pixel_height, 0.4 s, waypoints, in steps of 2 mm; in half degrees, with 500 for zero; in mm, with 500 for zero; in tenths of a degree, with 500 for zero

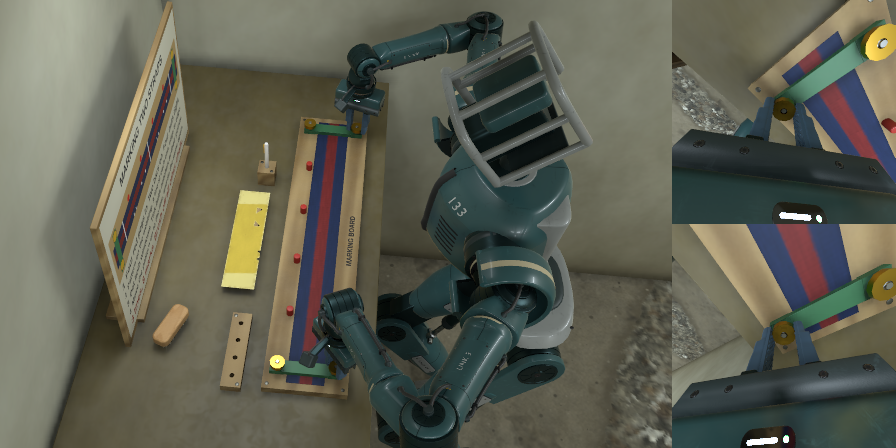R 122 1416 1441, 0 100 0, -94 0 34, 27. L 70 1414 772, 0 100 -1, -56 0 83, 27. Base. Camera 2262, 4 78 62, 100 -5 0

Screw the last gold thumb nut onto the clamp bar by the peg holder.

R356125423500555500511 L335365424500605499490
